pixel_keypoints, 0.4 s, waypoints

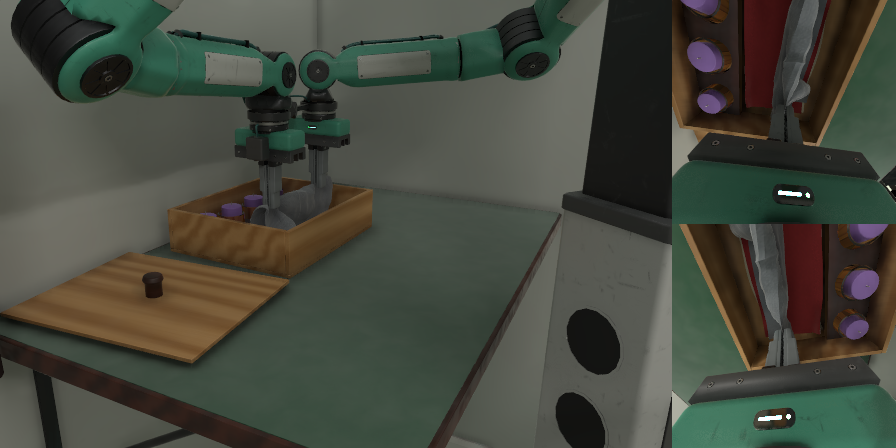R -34 -83 1134, -2 95 31, -88 -16 44, 2. L -110 -40 998, -1 95 31, 88 15 -45, 2. Base. Camera 371, 1 -95 -31

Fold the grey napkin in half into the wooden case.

R482342501487437500475434502 L432359501441466499428463502 B500500500
